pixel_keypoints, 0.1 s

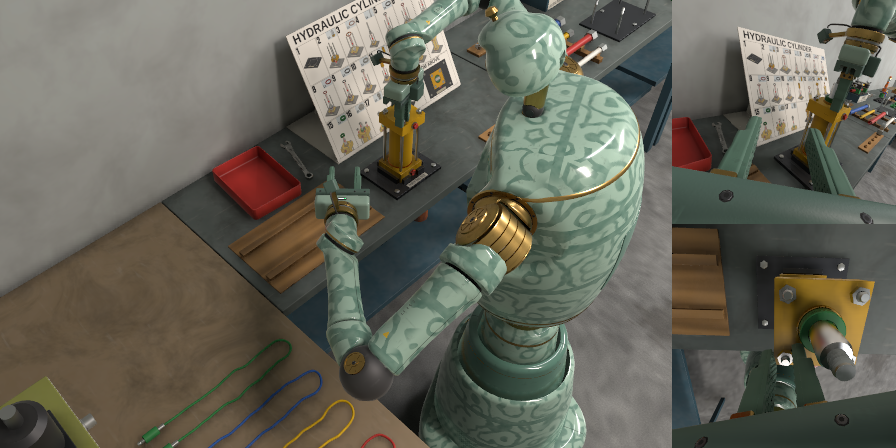R 159 -252 1677, 4 68 73, 53 -63 56, 17. L 19 -110 1516, 5 -71 70, 100 1 -6, 44. Base. Camera 1271, -4 -68 -73

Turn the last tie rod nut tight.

R566280500563346502566338497 L505481500 B500500500
